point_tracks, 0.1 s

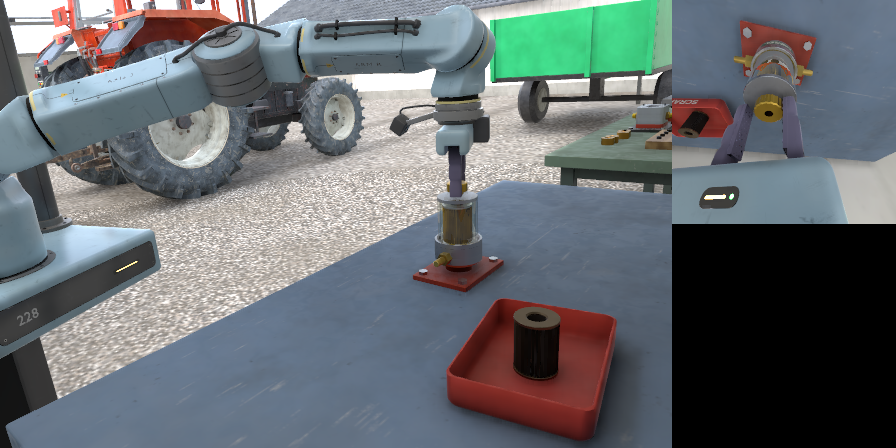R 183 -63 768, 8 95 30, 32 -31 89, 37. Base. Camera 324, -9 -95 -30
0: (457.0, 97.8, 0.732)
1: (455.9, 185.0, 0.742)
2: (460.2, 176.0, 0.794)
base: (0.000, 0.000, 0.000)

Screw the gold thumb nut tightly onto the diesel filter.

0: (451.7, 98.2, 0.734)
1: (458.3, 184.8, 0.743)
2: (448.3, 176.5, 0.797)
